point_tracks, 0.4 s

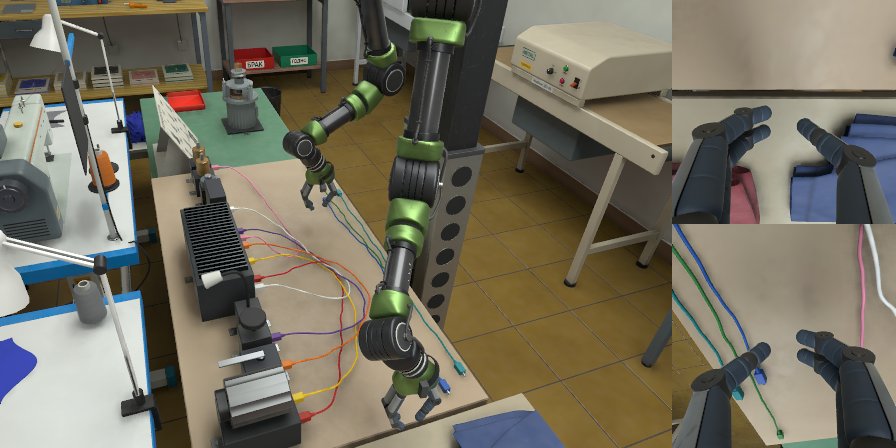R -58 -66 1653, -8 76 64, -97 10 -23, 27, tips 0 -23 146, 12 21 147, -12 21 147. L 147 388 1034, -4 86 50, 97 -10 24, 27, tips 0 23 146, 12 -22 147, -12 -22 147. Base. Camera 1768, 4 -82 -58
0: (319.2, 171.6, 1.576)
1: (324.1, 201.7, 1.659)
2: (309.7, 203.0, 1.648)
3: (0.000, -0.023, 0.146)
4: (0.012, 0.021, 0.147)
5: (-0.012, 0.021, 0.147)
10: (415.3, 373.2, 0.973)
11: (419.2, 413.7, 1.040)
12: (397.3, 418.1, 1.028)
13: (0.000, 0.023, 0.146)
14: (0.012, -0.022, 0.147)
15: (-0.012, -0.022, 0.147)
base: (0.000, 0.000, 0.000)

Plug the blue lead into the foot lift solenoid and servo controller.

0: (320.2, 170.6, 1.582)
1: (325.1, 200.9, 1.664)
2: (310.6, 202.1, 1.653)
4: (0.012, 0.022, 0.147)
10: (416.5, 369.0, 0.977)
11: (420.1, 409.9, 1.042)
12: (398.4, 414.1, 1.031)
base: (-0.052, -0.065, 0.058)
